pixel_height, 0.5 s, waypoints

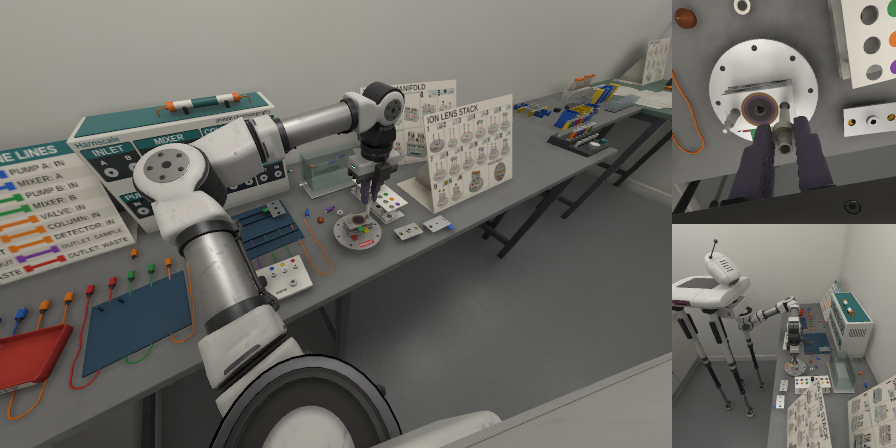R 86 368 457, 0 100 0, 88 0 48, 18. Base. Camera 506, 0 71 70, 100 0 0

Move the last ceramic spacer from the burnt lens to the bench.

R367194141501500500482 B500500500
